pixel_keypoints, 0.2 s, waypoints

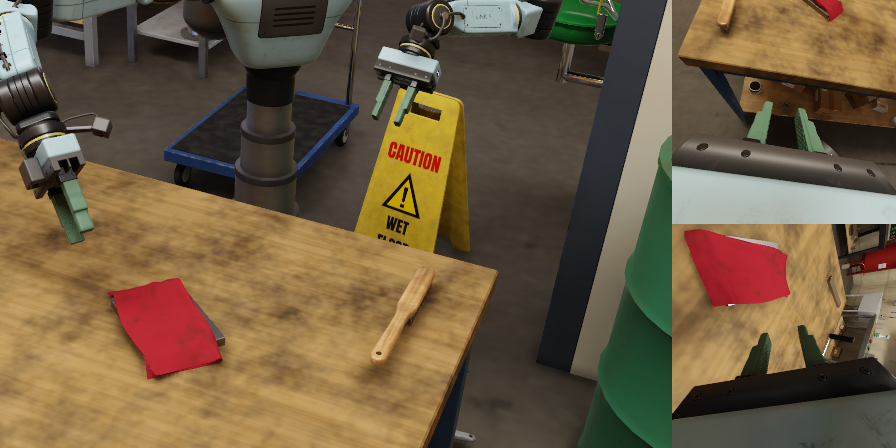R -359 7 1366, 40 91 -13, 48 -33 -81, 39. L 95 -198 1779, -39 89 -24, -89 -30 33, 33. Camera 885, 8 -85 -51

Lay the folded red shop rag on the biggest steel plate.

done
